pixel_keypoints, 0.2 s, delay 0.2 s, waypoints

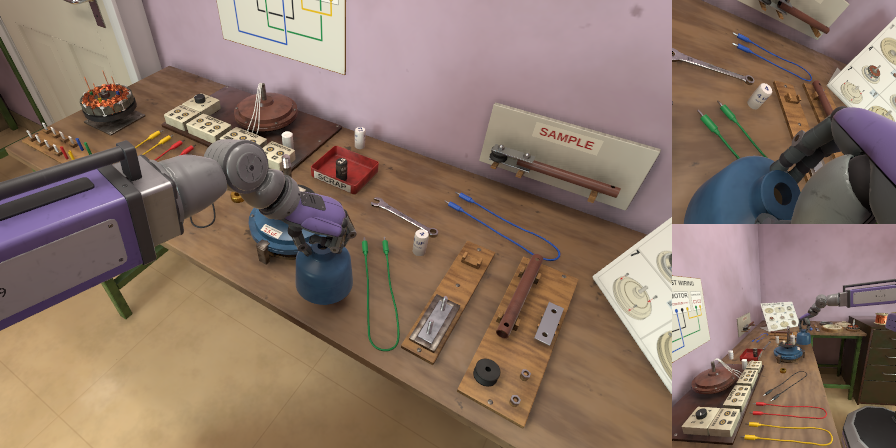R -22 37 760, 2 71 70, 97 -18 16, 32, tips 15 24 122, 24 70 123, 6 72 123, -8 30 72, -16 31 62. Camera 696, -1 -71 -70

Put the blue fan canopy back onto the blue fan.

R472350431464452440488446437t501522493i499491498m500489497r500499494l500499496
